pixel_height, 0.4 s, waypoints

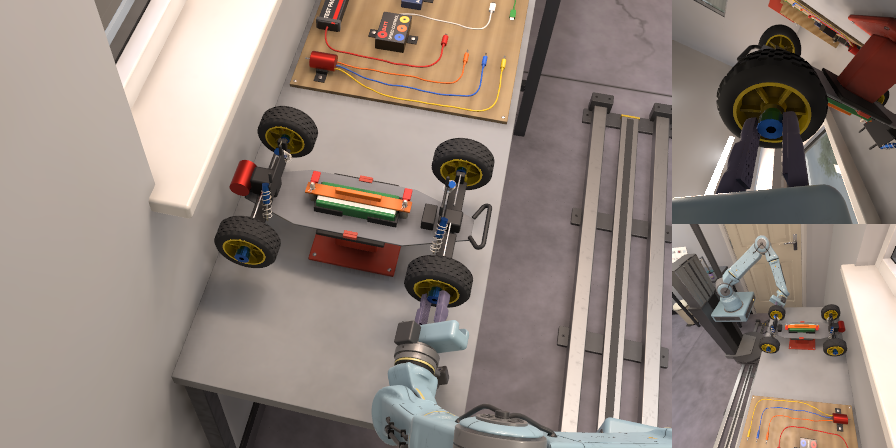R 130 1181 635, 25 0 97, -75 64 19, 23. Base. Camera 1301, -1 83 55, 100 2 0

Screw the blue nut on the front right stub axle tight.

R429303114488500449510 B500501500
